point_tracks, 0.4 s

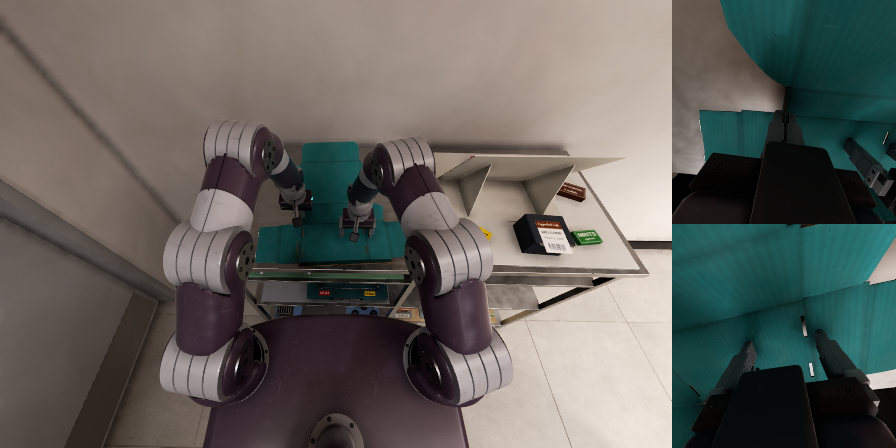R 68 32 900, 0 52 86, 100 1 0, 85. L -120 -38 886, 1 36 93, 100 3 -2, 7. Base. Head 0 57. Camera 787, 0 -55 -84
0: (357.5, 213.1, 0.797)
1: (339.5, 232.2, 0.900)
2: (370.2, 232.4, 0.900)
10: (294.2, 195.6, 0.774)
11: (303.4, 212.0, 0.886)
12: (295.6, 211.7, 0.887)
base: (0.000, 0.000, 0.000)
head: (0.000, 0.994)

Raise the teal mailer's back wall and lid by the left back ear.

0: (357.4, 213.1, 0.797)
1: (339.5, 232.1, 0.901)
2: (370.1, 232.2, 0.900)
10: (293.7, 199.8, 0.767)
11: (302.3, 214.2, 0.881)
12: (296.3, 213.9, 0.882)
base: (-0.001, 0.000, 0.000)
